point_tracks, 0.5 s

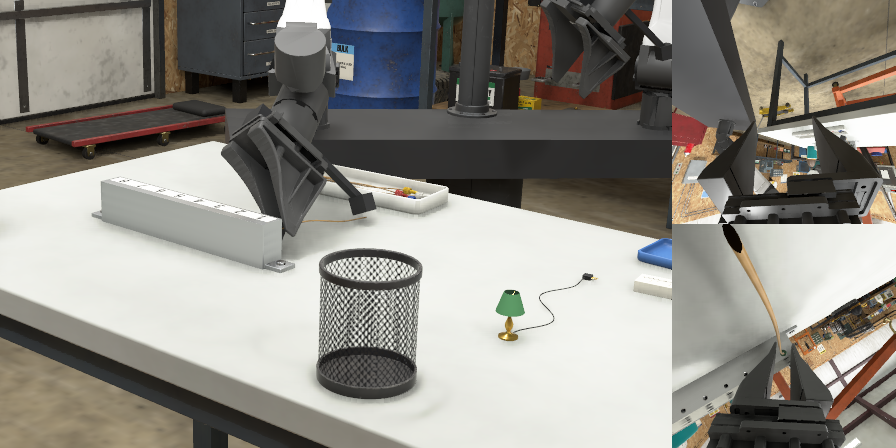R -54 6 1202, -25 69 -68, 68 -38 -63, 20. L 350 -209 1657, -64 76 12, 33 41 -85, 75. Camera 389, 3 -95 -30
0: (314.2, 156.4, 1.284)
1: (272.7, 235.9, 1.215)
2: (296.6, 222.1, 1.190)
10: (625.7, 18.0, 1.643)
11: (588.3, 91.3, 1.617)
12: (555.7, 72.1, 1.698)

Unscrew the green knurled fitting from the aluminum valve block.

0: (301.3, 164.4, 1.293)
1: (276.2, 233.1, 1.205)
2: (285.6, 221.7, 1.194)
10: (625.7, 17.8, 1.643)
11: (588.3, 91.2, 1.617)
12: (555.6, 72.1, 1.698)
